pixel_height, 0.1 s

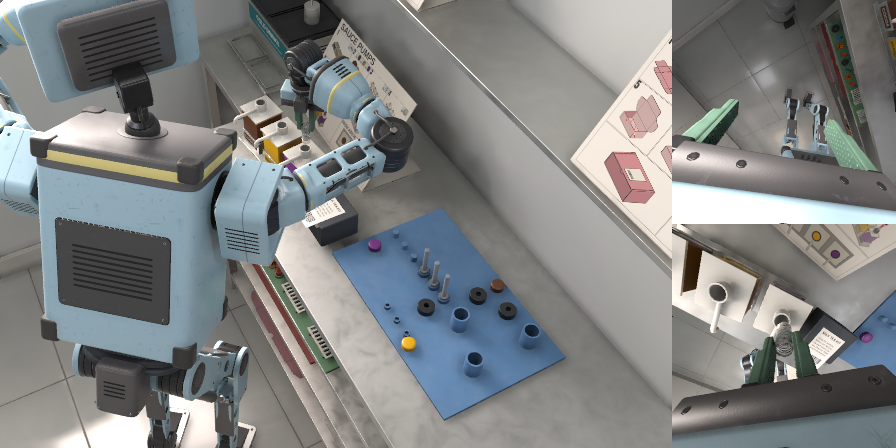R -61 1342 1481, 1 100 -1, 96 -1 -26, 22. L -562 1171 1469, 0 100 0, 97 0 -22, 110. Base. Camera 1578, 1 76 65, 100 -1 0

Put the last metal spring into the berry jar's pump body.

R305125233500500500478 L093072408 B500500500
